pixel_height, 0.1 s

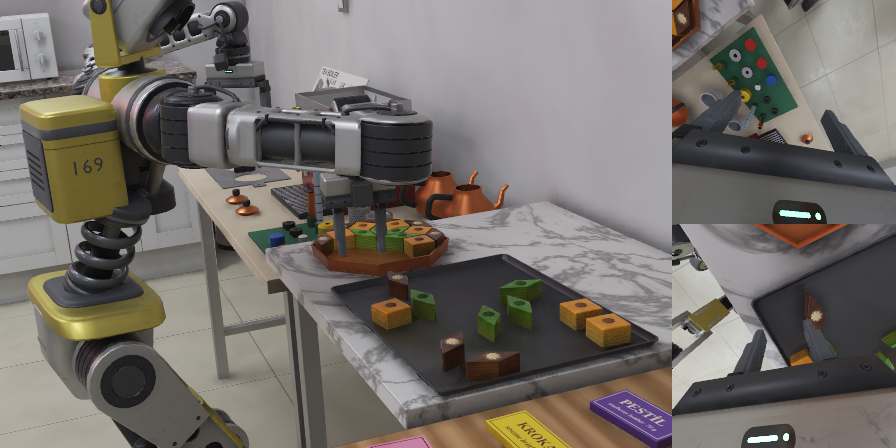R 10 440 1329, 0 100 1, 99 -1 16, 51. L -217 307 1780, 0 100 0, -92 0 40, 110. Base. Camera 528, -2 29 96, 100 7 0

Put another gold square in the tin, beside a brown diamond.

R372256086499483500500 L239121221 B500500500
